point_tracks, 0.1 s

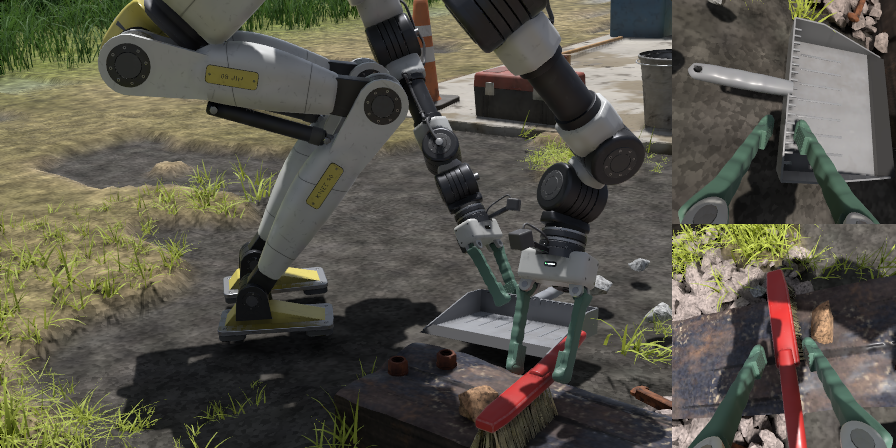R 277 195 1163, -23 96 -17, -75 -6 65, 53. L 334 141 1660, 35 89 -30, -67 1 -74, 30. Camera 724, -6 -95 -32
0: (554.2, 280.6, 1.183)
1: (562.7, 370.5, 1.139)
2: (514.2, 361.2, 1.187)
10: (481.5, 240.5, 1.696)
11: (499.6, 296.3, 1.641)
12: (512.9, 294.4, 1.678)

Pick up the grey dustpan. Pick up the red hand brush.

0: (553.3, 287.0, 1.184)
1: (562.2, 377.1, 1.140)
2: (513.7, 367.7, 1.188)
10: (482.6, 246.2, 1.695)
11: (500.8, 302.3, 1.641)
12: (514.1, 300.2, 1.678)
